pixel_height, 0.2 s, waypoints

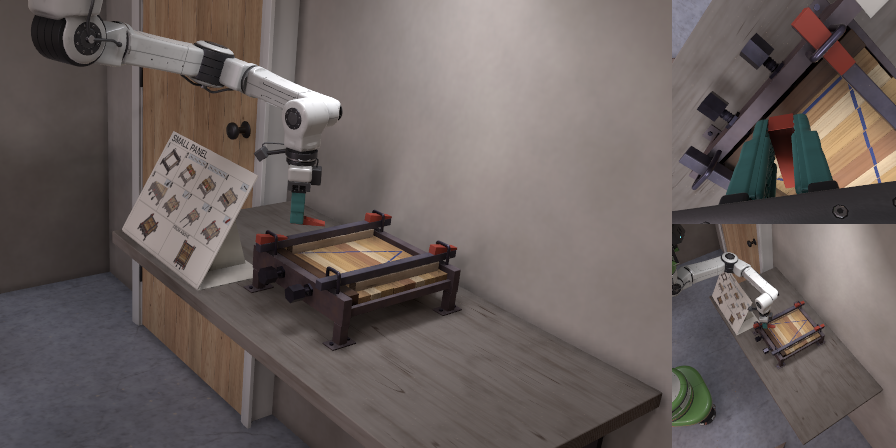R -33 621 1690, 0 100 0, -1 0 100, 19. Base. Camera 842, 3 35 94, 100 -8 0

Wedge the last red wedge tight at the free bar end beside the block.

R299223226499478500482
